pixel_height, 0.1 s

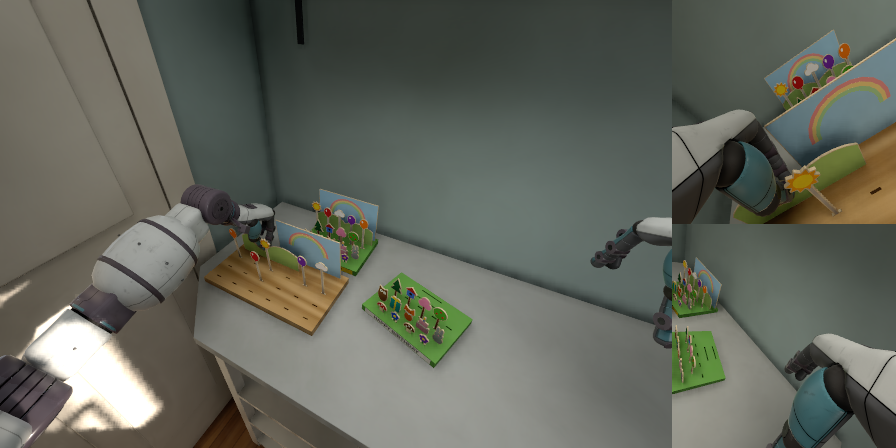R 444 362 305, 0 100 0, 13 0 99, 119, tips 21 -14 152, 30 130 154, 6 130 155. L -209 599 695, 5 99 9, -48 10 -87, 0, tips 22 -48 152, 25 -65 154, 9 -55 87. Base. Head 7 37. Camera 685, 0 61 79, 100 0 0

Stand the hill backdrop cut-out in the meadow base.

R632291323 L265241087500500500500t502486495i503515494m500500496
